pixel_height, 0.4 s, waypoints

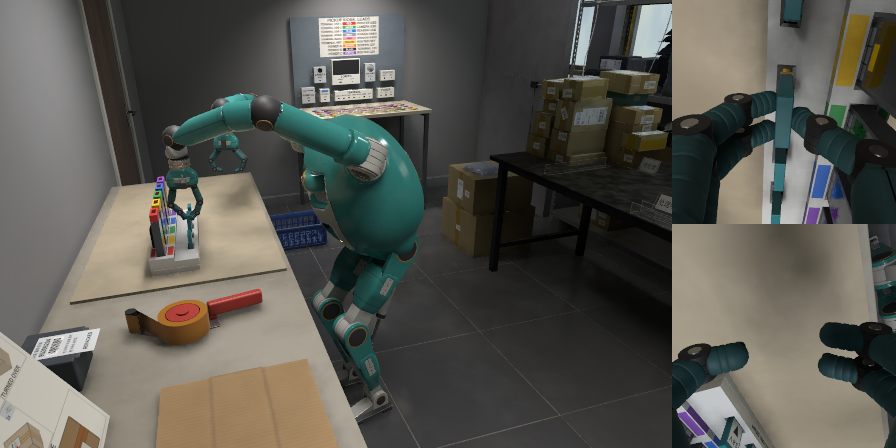R -415 498 1735, -1 100 -1, 100 1 -1, 44, tips 0 -32 130, 12 30 131, -12 30 131. L -469 520 1368, 1 100 -1, -96 1 -29, 6, tips 0 12 145, 12 -11 146, -12 -11 146. Base. Camera 637, -1 38 92, 100 3 0

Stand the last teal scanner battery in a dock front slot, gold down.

R228172140500500500501t500500500i500500500m500500500 L188221095500499499494t500486493i500512495m500511495 B500500500
